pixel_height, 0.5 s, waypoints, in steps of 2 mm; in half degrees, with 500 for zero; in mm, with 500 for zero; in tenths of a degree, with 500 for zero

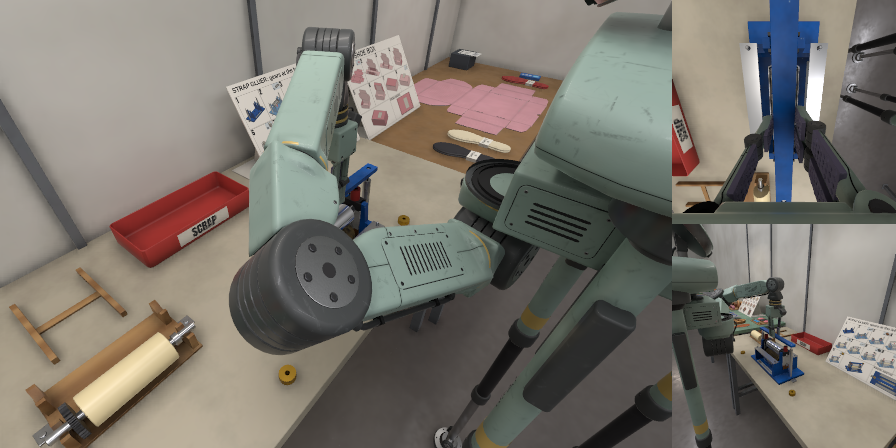R -6 388 540, 0 100 0, 80 0 -60, 26. Base. Camera 1385, 2 65 76, 100 -3 0

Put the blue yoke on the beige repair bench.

R342155516500500500490 B500500500
